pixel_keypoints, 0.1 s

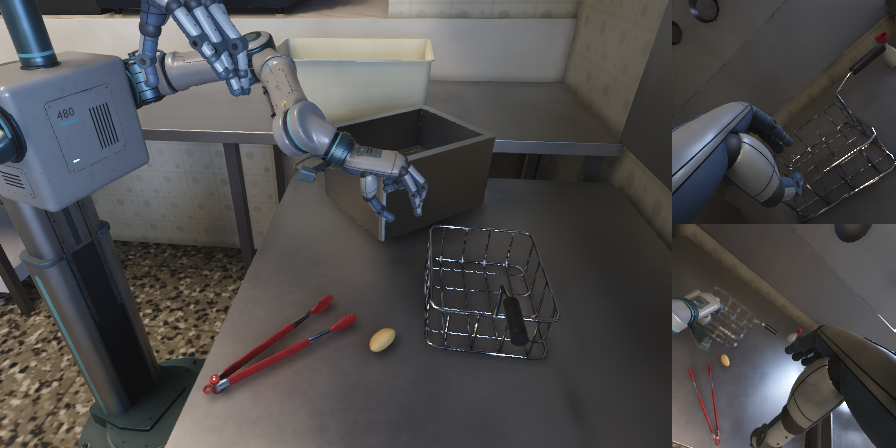R -151 -160 480, 2 84 55, 97 11 -20, 93, tips 15 -10 122, 21 103 119, 4 105 123, -13 105 119, -28 101 98. L 115 -23 756, 42 79 44, -89 27 37, 34, tips 15 -22 122, 24 -72 123, 6 -72 122, -9 -31 78, -18 -32 70. Camera 592, -2 -84 -55

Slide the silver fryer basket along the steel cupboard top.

L552430484569523481596510482t501493498i500505499m500504499r500501498l501500500
